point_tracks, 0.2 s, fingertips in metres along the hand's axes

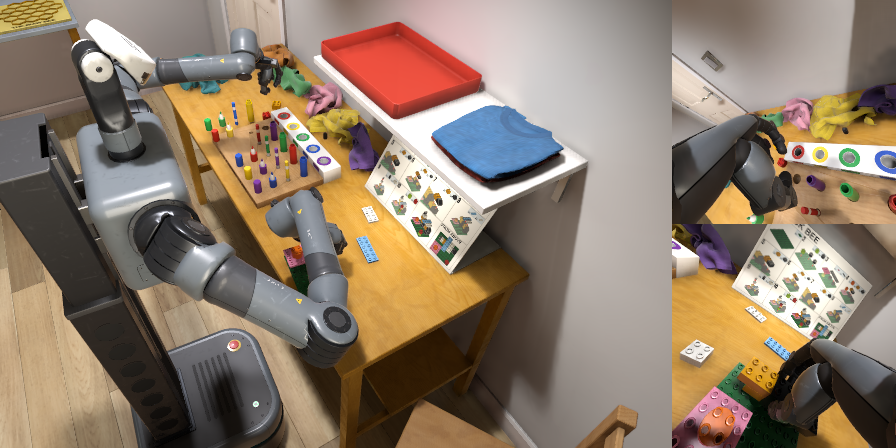R -28 74 1278, 0 67 74, 92 -29 26, 29, tips 17 22 124, 25 68 125, 6 68 125, -14 43 56. L -208 -429 1532, -1 69 72, -32 68 -66, 13, tips 17 -26 107, 26 -67 109, 6 -44 75, -13 -40 67. Base. Camera 1045, 1 -69 -72
0: (323.9, 220.7, 1.189)
1: (315.9, 253.8, 1.272)
2: (333.1, 248.2, 1.285)
3 thumb: (0.017, 0.022, 0.124)
4 index: (0.025, 0.068, 0.125)
5 middle: (0.006, 0.068, 0.125)
6 ring: (-0.014, 0.043, 0.056)
10: (266.3, 52.9, 1.446)
11: (267.7, 91.1, 1.521)
12: (271.9, 86.1, 1.543)
13 thumb: (0.017, -0.026, 0.107)
14 index: (0.026, -0.067, 0.109)
15 middle: (0.006, -0.044, 0.075)
16 ring: (-0.013, -0.040, 0.067)
base: (0.000, 0.000, 0.000)

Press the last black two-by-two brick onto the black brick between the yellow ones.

0: (323.9, 220.6, 1.189)
1: (315.3, 253.9, 1.271)
2: (333.6, 247.9, 1.285)
3 thumb: (0.017, 0.021, 0.124)
4 index: (0.025, 0.071, 0.125)
5 middle: (0.006, 0.071, 0.125)
6 ring: (-0.013, 0.042, 0.057)
10: (266.3, 52.9, 1.446)
11: (267.6, 91.1, 1.521)
12: (271.8, 86.1, 1.543)
14 index: (0.025, -0.066, 0.109)
15 middle: (0.006, -0.044, 0.074)
16 ring: (-0.013, -0.040, 0.066)
